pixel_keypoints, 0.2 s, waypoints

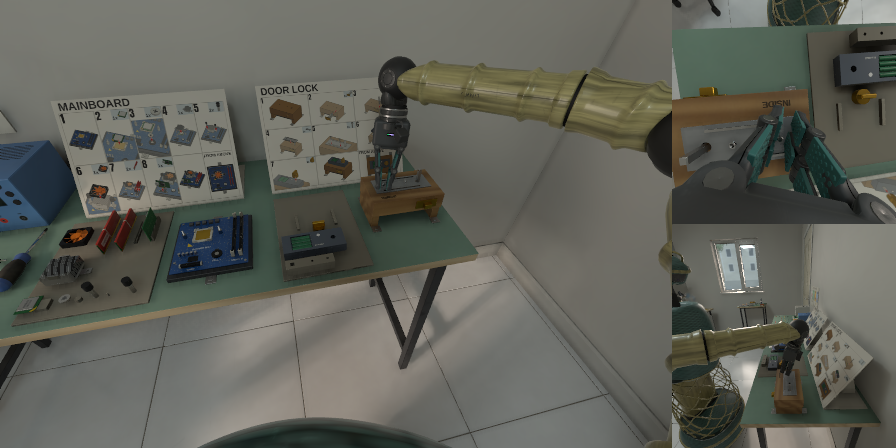R 122 -111 753, -6 89 46, -99 -12 11, 14. Camera 1343, 0 -73 -68

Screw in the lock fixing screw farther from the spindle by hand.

R550363501556433511543436495
